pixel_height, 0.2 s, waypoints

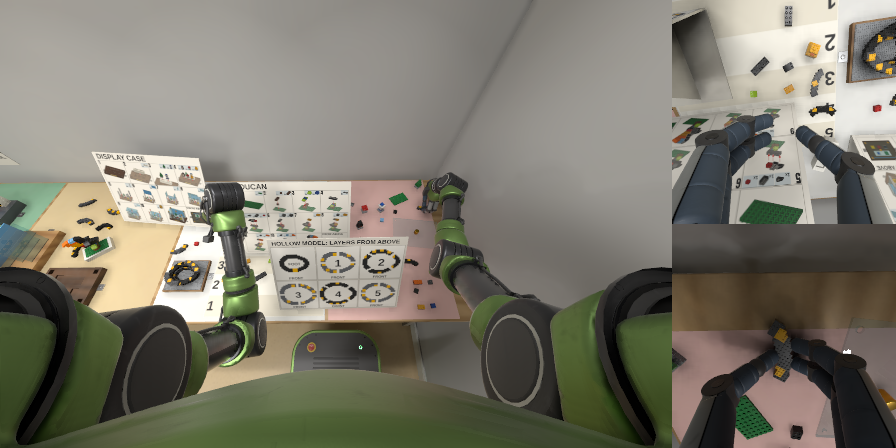R 408 837 592, 1 100 -1, 9 -1 -100, 13, tips 0 -15 146, 12 16 147, -12 14 147. L -342 663 351, 0 100 -1, -98 1 21, 25, tips 0 22 146, 12 -20 147, -12 -21 147. Base. Head 0 59. Camera 854, 0 86 51, 100 0 0

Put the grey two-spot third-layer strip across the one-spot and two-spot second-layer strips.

R424206013500500500487t500506498i500495498m500497499 L233235191500500500501t500501500i500499500m500500500
